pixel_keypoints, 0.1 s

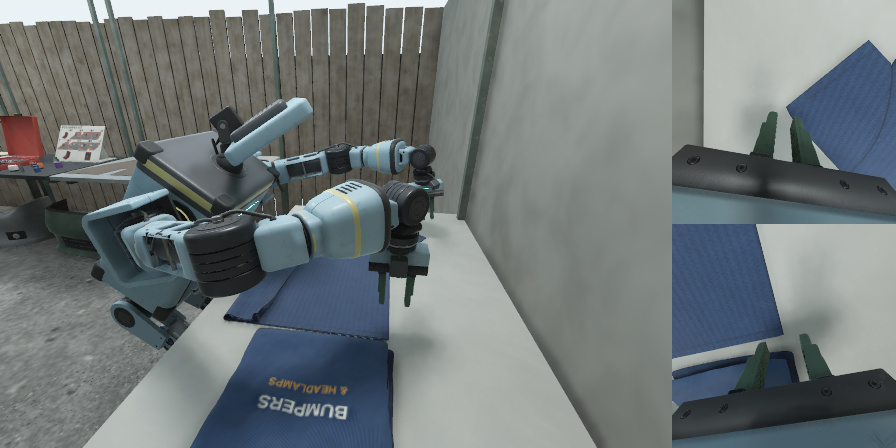R 121 154 620, 0 92 38, 99 6 -16, 40. L 321 -29 1050, 18 92 36, -98 12 18, 19. Base. Camera 481, 0 -92 -39

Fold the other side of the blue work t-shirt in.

R556540512537614511566618511 L586441506579491506593489507 B500500500
